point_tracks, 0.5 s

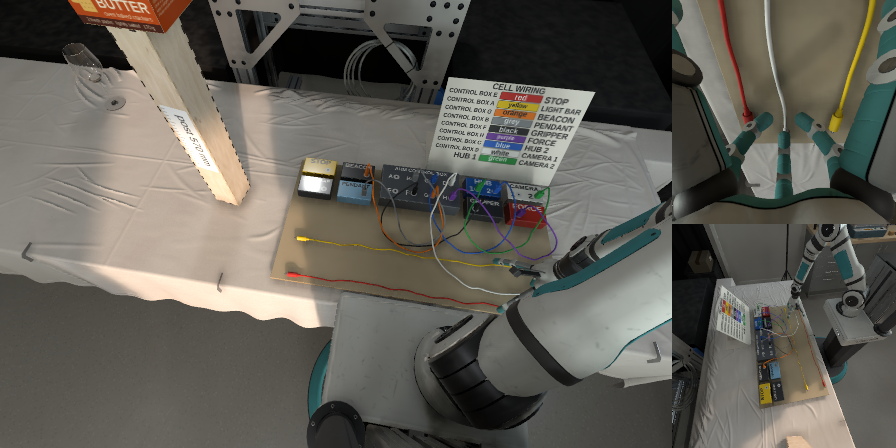R 542 184 839, 6 48 88, 89 -42 17, 106, tips 0 -118 127, 112 -37 129, 13 18 147, -25 35 151, -21 -7 147. Base. Camera 870, 0 -47 -88
0: (557.5, 275.8, 0.734)
1: (513.8, 300.6, 0.829)
2: (549.8, 279.6, 0.850)
3: (0.000, -0.118, 0.127)
4: (0.112, -0.037, 0.129)
5: (0.013, 0.018, 0.147)
6: (-0.025, 0.035, 0.151)
7: (-0.021, -0.007, 0.147)
base: (0.000, 0.000, 0.000)

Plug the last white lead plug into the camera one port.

0: (579.0, 271.2, 0.695)
1: (525.4, 298.8, 0.785)
2: (566.6, 274.5, 0.817)
5: (0.013, 0.018, 0.146)
6: (-0.043, 0.060, 0.151)
